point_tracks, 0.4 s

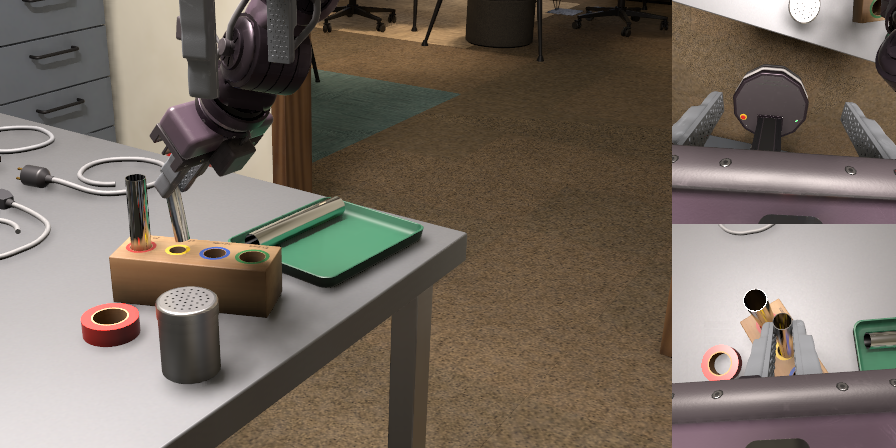R -170 -45 997, -51 52 68, 64 -30 71, 15. L -70 -123 724, 0 92 39, 41 -35 84, 110. Camera 482, 0 -92 -39
0: (223.3, 112.0, 0.915)
1: (161.4, 184.8, 0.984)
2: (186.6, 176.1, 1.009)
10: (238.0, -103.1, 0.677)
11: (282.7, 45.4, 0.778)
12: (199.0, 81.5, 0.669)

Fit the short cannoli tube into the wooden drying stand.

0: (221.6, 115.1, 0.915)
1: (164.7, 185.7, 0.989)
2: (179.0, 180.5, 1.004)
10: (238.0, -102.8, 0.677)
11: (282.7, 45.5, 0.778)
12: (198.9, 81.9, 0.669)
